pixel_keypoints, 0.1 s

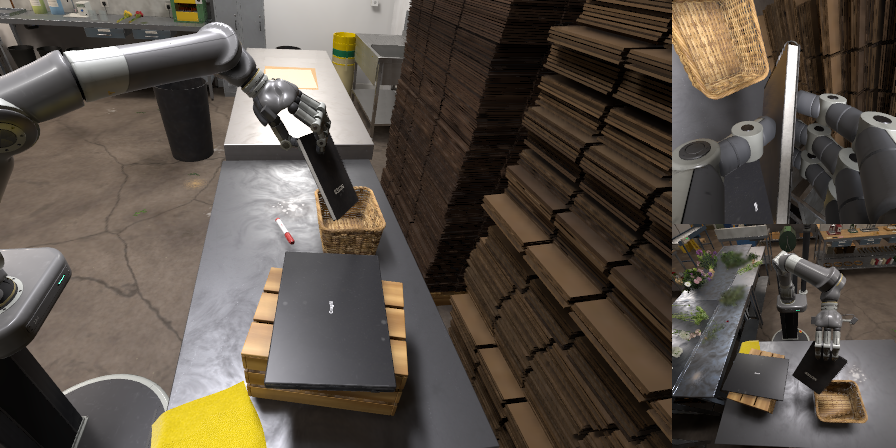R -47 -199 864, 67 55 49, 74 -43 -52, 7, tips 0 -19 174, 30 15 174, 0 11 178, -30 8 177. Camera 761, 6 -79 -61

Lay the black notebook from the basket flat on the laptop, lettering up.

R441329502477386480482379483t500524489i500491496m500479490r500485492
